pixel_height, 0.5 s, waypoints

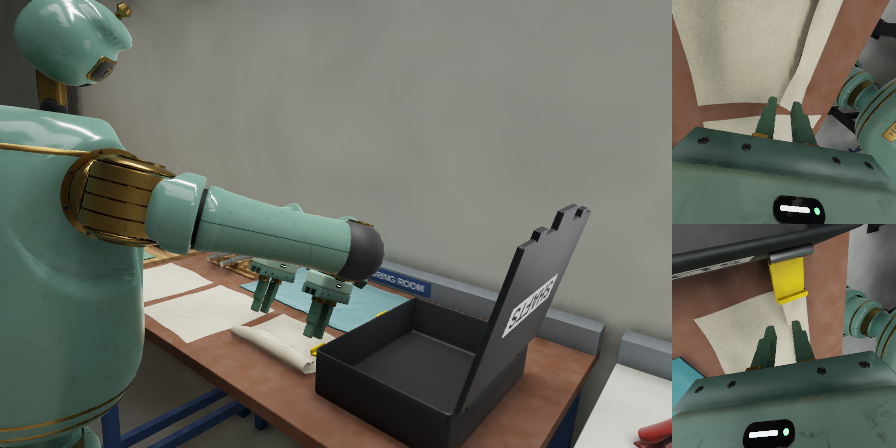R -26 450 874, -28 90 -33, -58 -43 -69, 23. L -155 449 987, -28 91 -31, -58 -42 -69, 21. Base. Camera 509, 1 24 97, 100 -4 0

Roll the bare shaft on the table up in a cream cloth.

R309330060506484486507 L250297075508500492503
